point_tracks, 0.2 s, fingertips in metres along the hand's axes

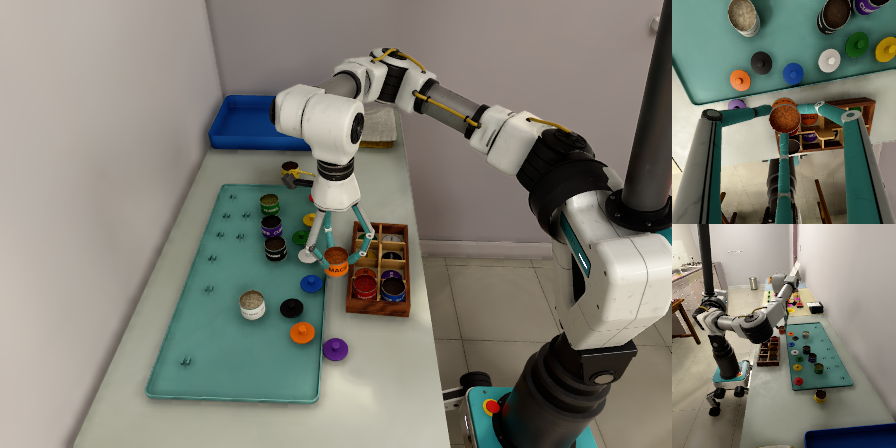R -1 63 856, 0 74 67, 67 -50 55, 43, tips 0 -26 199, 24 15 199, -24 15 199. Base. Camera 753, 0 -74 -67
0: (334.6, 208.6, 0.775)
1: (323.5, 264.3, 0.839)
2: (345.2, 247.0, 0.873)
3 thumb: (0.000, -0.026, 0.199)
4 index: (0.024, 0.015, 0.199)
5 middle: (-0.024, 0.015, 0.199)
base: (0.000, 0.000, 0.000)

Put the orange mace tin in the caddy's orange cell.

0: (362.3, 195.3, 0.810)
1: (352.7, 247.7, 0.878)
2: (367.9, 235.3, 0.904)
3 thumb: (0.000, -0.008, 0.193)
4 index: (-0.001, -0.001, 0.190)
5 middle: (0.001, 0.000, 0.190)
